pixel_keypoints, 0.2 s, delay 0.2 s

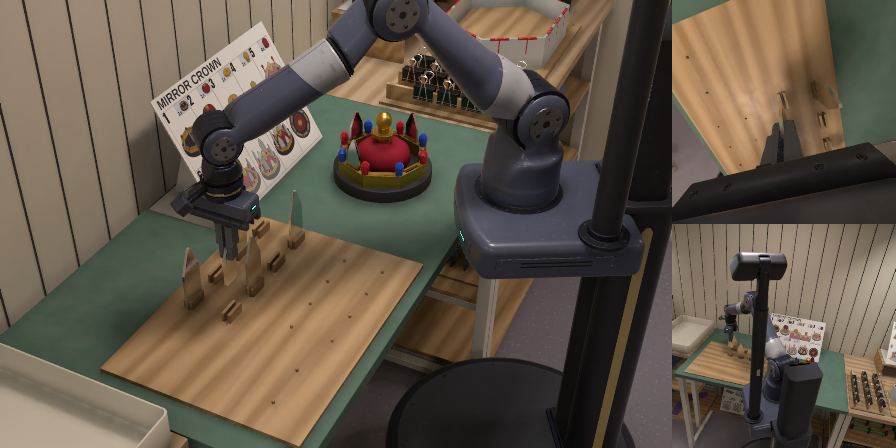R -183 45 1589, 1 81 59, -89 -26 37, 4. Base. Camera 1119, -1 -81 -59

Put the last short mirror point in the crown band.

R413372500421465501412461500 B500500500
